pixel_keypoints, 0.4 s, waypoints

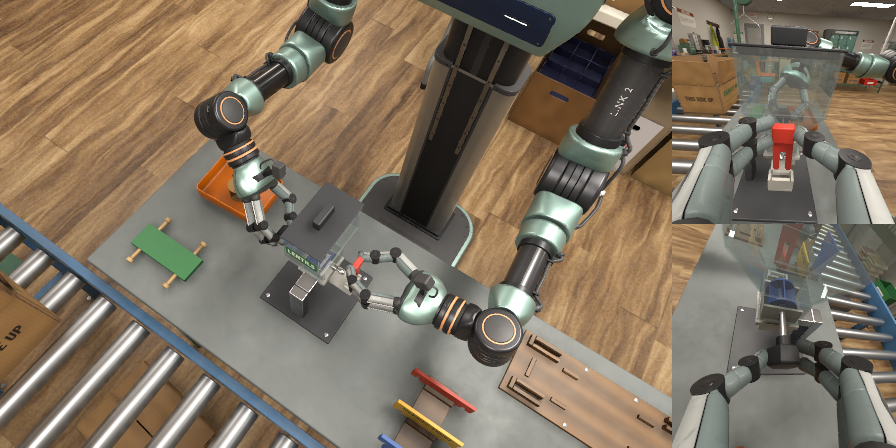R -98 14 873, 42 85 33, -52 52 -68, 28, tips 0 -23 145, 12 21 146, -12 23 147. L 40 70 779, -83 -42 37, 55 -73 41, 18, tips 0 17 144, 12 -18 146, -12 -18 146. Base. Camera 1725, 5 -46 -88

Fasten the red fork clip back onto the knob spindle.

R431438491465516486455530497t500520492i500484494m500482494 L587613500527553496520569504t500483492i500515495m500514495 B500500500
